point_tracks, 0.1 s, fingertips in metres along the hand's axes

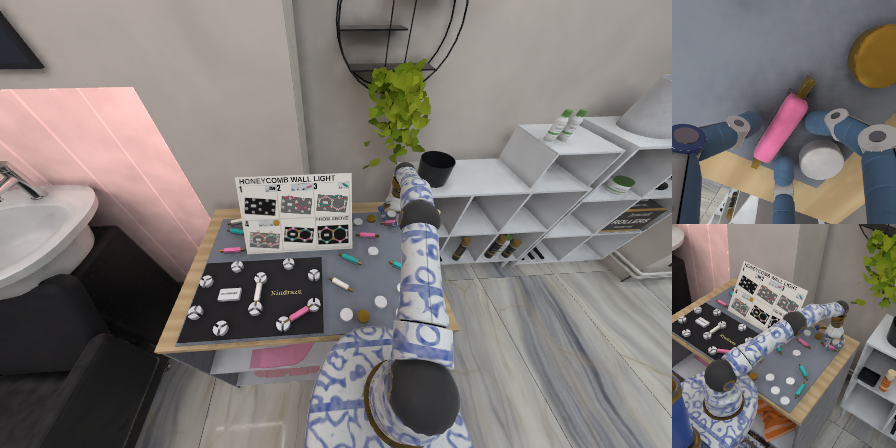R 251 -18 999, 1 67 74, -8 -74 67, 42, tips 0 -29 147, 25 14 147, -25 14 146. Base. Head -4 47. Camera 748, 0 -68 -73
0: (396.6, 198.7, 0.910)
1: (393.1, 224.1, 0.978)
2: (389.7, 214.1, 1.020)
3 thumb: (0.000, -0.029, 0.147)
4 index: (0.025, 0.014, 0.147)
5 middle: (-0.025, 0.014, 0.146)
base: (0.000, 0.000, 0.000)
head: (-0.071, 0.823)

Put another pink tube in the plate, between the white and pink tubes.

0: (396.6, 198.6, 0.910)
1: (393.1, 223.9, 0.979)
2: (389.7, 214.1, 1.019)
3 thumb: (0.000, -0.026, 0.147)
4 index: (0.023, 0.013, 0.147)
5 middle: (-0.023, 0.013, 0.146)
head: (-0.073, 0.823)
